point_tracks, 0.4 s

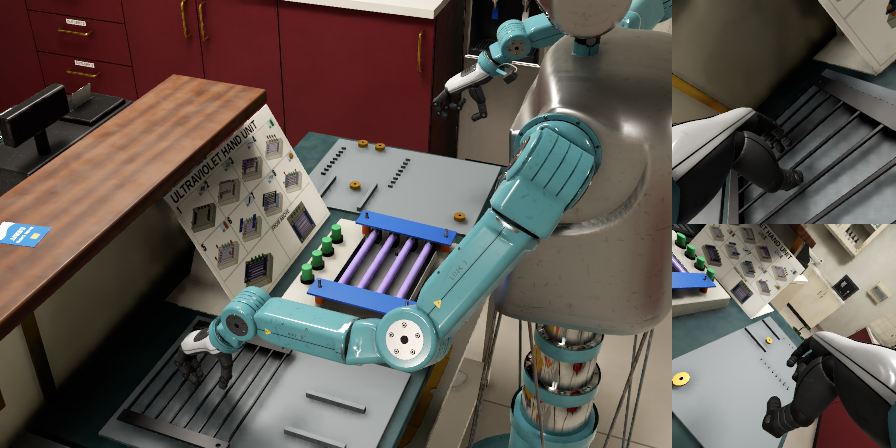R 286 -241 1897, 2 83 56, -98 -10 19, 34, tips 15 13 110, 15 81 111, 6 43 74. L -226 275 1459, 2 83 56, 92 20 -33, 38, tips 15 -20 124, 24 -73 125, 7 -73 125. Base. Camera 1070, -2 -83 -56
0: (461.9, 70.5, 1.830)
1: (470.4, 119.8, 1.891)
2: (446.8, 118.0, 1.902)
3: (0.015, 0.013, 0.110)
4: (0.015, 0.081, 0.111)
5: (0.006, 0.043, 0.074)
10: (200.7, 326.4, 1.392)
11: (222.7, 381.6, 1.450)
12: (194.5, 373.1, 1.469)
13: (0.015, -0.020, 0.124)
14: (0.024, -0.073, 0.125)
15: (0.007, -0.073, 0.125)
base: (0.000, 0.000, 0.000)

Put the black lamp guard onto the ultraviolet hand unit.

0: (461.9, 70.5, 1.830)
1: (470.4, 119.8, 1.891)
2: (446.9, 118.0, 1.902)
3: (0.015, 0.012, 0.110)
10: (200.8, 326.6, 1.392)
11: (220.1, 381.0, 1.452)
12: (197.2, 374.1, 1.467)
13: (0.015, -0.026, 0.124)
14: (0.024, -0.068, 0.125)
15: (0.007, -0.068, 0.125)
